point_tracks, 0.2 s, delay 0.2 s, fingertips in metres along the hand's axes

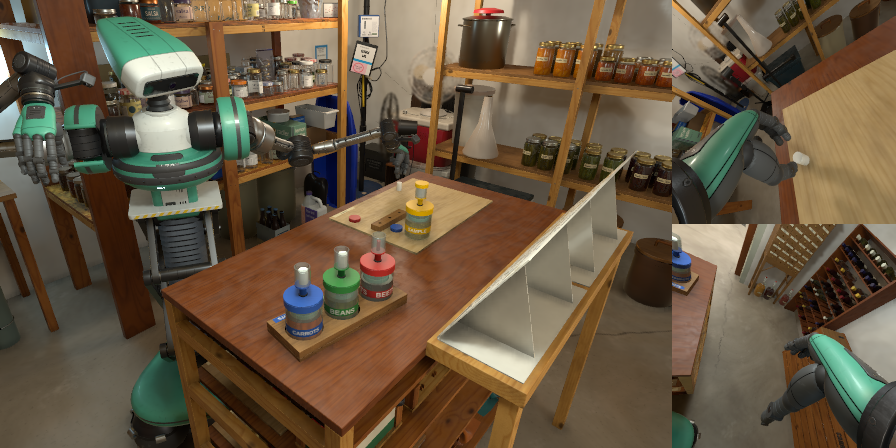R -607 -121 970, -1 89 45, 31 43 -85, 96, tips 15 -12 123, 21 106 124, 4 106 125, -13 107 122, -28 104 102. L 254 -201 1753, 1 89 45, -51 40 -77, 34, tips 15 -22 125, 24 -71 126, 6 -71 125, -10 -40 66, -21 -39 59. Base. Camera 686, 0 -89 -45
0: (40.0, 112.0, 0.916)
1: (61.6, 159.2, 1.019)
2: (50.0, 176.5, 0.921)
3 thumb: (0.015, -0.012, 0.123)
4 index: (0.021, 0.106, 0.124)
5 middle: (0.004, 0.106, 0.125)
6 ring: (-0.013, 0.107, 0.122)
7 little: (-0.028, 0.104, 0.102)
10: (401.1, 142.3, 1.699)
11: (396.7, 174.2, 1.733)
12: (402.1, 169.9, 1.774)
13 thumb: (0.015, -0.022, 0.125)
14 index: (0.024, -0.071, 0.126)
15 middle: (0.006, -0.071, 0.125)
16 ring: (-0.010, -0.040, 0.066)
17 little: (-0.021, -0.039, 0.059)
base: (0.000, 0.000, 0.000)

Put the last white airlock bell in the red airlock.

0: (40.0, 112.0, 0.916)
1: (61.5, 159.2, 1.019)
2: (50.0, 176.5, 0.921)
10: (400.4, 145.5, 1.699)
11: (396.1, 177.3, 1.733)
12: (401.5, 172.9, 1.774)
17 little: (-0.022, -0.039, 0.059)
